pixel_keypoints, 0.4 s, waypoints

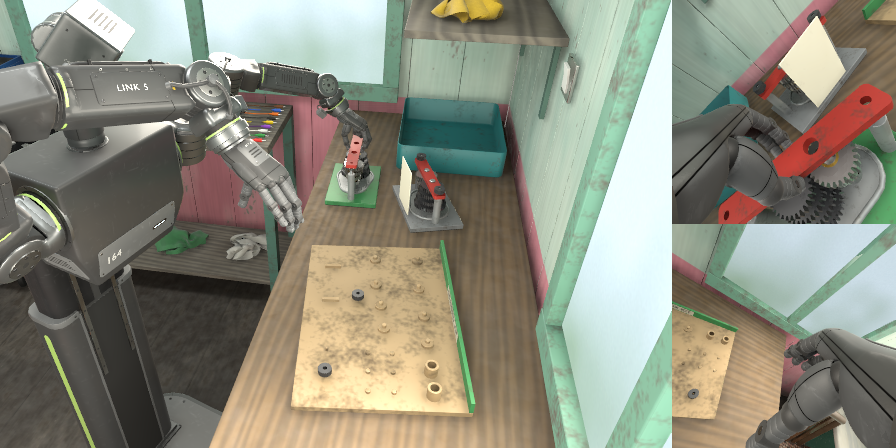R -101 -21 841, -1 82 57, 89 27 -37, 81, tips 13 -10 103, 18 89 104, 3 90 105, -11 90 102, -24 88 86. L 57 -226 1621, 0 82 58, -99 -9 12, 26, tips 12 -20 104, 20 -59 105, 4 -59 105, -8 -36 47, -18 -35 43. Base. Camera 883, 0 -82 -57

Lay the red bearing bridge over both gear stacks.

R428372500406466500461491500 L519332502513388502523389503t502473490i498515496m500514494r500501500l500500500 B500500500
